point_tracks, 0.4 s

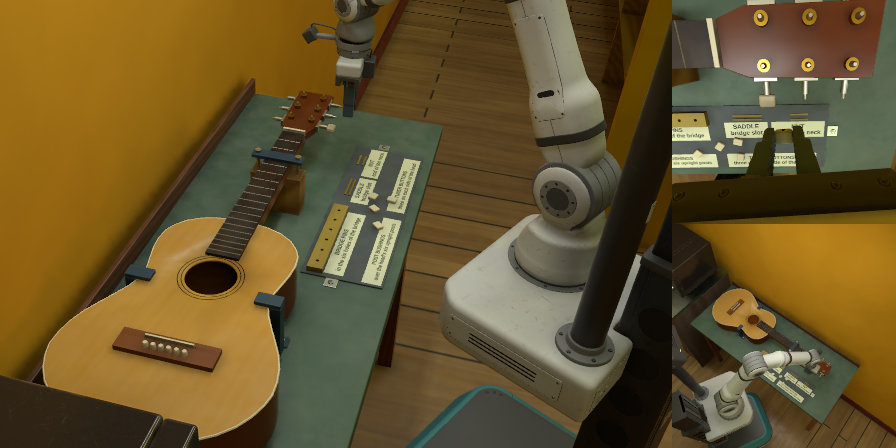R 27 -235 1620, -5 79 60, 18 -59 79, 19. Base. Camera 940, 5 -79 -61
0: (352.1, 51.6, 1.547)
1: (346.9, 111.1, 1.605)
2: (350.1, 102.0, 1.635)
base: (0.000, 0.000, 0.000)

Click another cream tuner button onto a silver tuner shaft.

0: (349.2, 59.8, 1.588)
1: (344.5, 115.1, 1.653)
2: (346.7, 110.5, 1.669)
